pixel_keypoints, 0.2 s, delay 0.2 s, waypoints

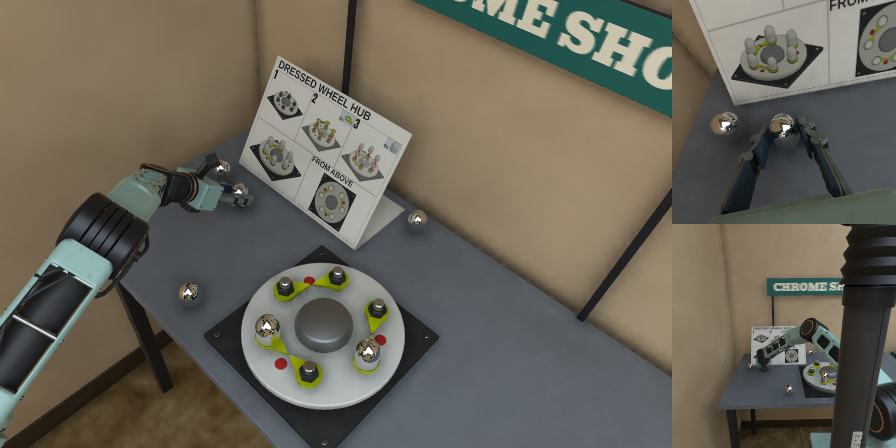R -243 -73 1293, 42 3 91, 79 47 -38, 45. Base. Camera 951, 6 -67 -74

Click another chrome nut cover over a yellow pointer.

R370448500393447499408463502 B500500500
